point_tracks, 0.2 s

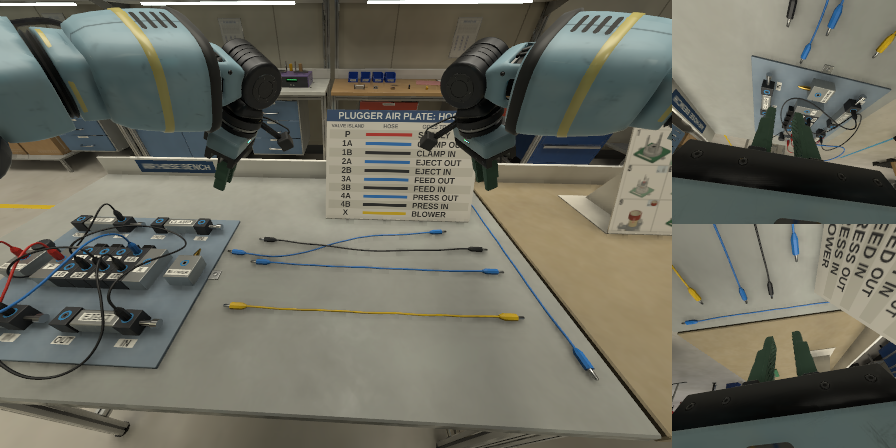R 309 -91 461, 49 64 59, -7 -65 76, 23. L -231 -91 462, -49 64 59, -6 65 -76, 23. Base. Head -1 41. Camera 427, 0 -76 -65
0: (478.9, 126.3, 0.389)
1: (491.3, 184.0, 0.444)
2: (479.2, 173.6, 0.477)
10: (236.4, 126.7, 0.391)
11: (218.0, 184.1, 0.445)
12: (227.1, 173.7, 0.478)
base: (0.000, 0.000, 0.000)
head: (-0.014, 0.711)

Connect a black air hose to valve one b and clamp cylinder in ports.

0: (477.8, 126.0, 0.390)
1: (490.6, 183.6, 0.445)
2: (478.5, 173.3, 0.477)
10: (235.7, 126.9, 0.392)
11: (217.6, 184.3, 0.447)
12: (226.7, 173.8, 0.479)
base: (-0.011, -0.012, -0.054)
